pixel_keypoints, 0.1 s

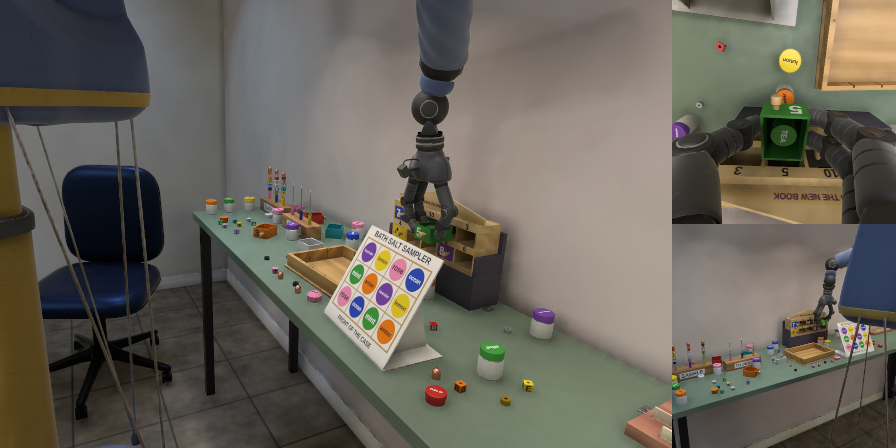R 212 6 1048, 6 94 33, -48 -26 84, 48, tips 0 -35 176, 15 35 178, -15 35 178. Base. Camera 442, 4 -97 -26

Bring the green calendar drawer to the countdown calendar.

R593426504601507510585498498t500515496i500488497m500489497 B500500500
